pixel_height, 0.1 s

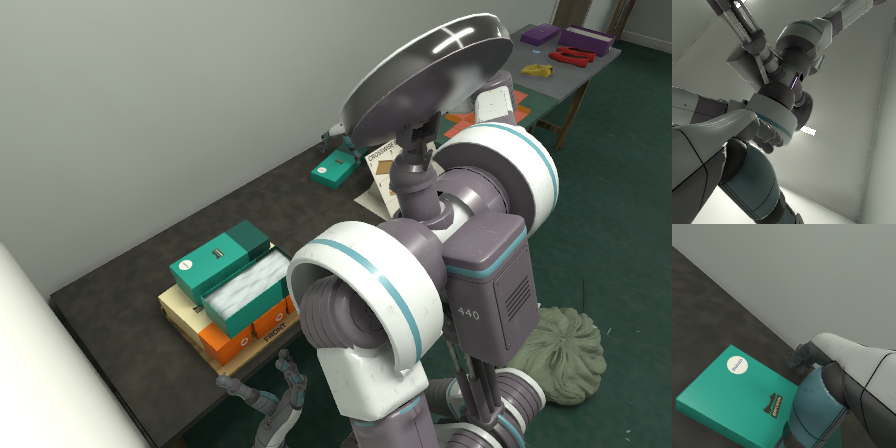R 20 1037 1453, 0 100 0, -84 0 54, 119, tips 22 -20 148, 30 136 150, 6 137 151. L -151 795 421, -51 -82 27, -85 52 -3, 119, tips 21 14 152, 30 -130 154, 6 -130 154. Base. Camera 1100, 0 70 72, 100 0 0

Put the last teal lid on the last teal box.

R339155062500500500499t500500500i500501500m499500500 L253371305t500500500i500500500m500500500 B500500500
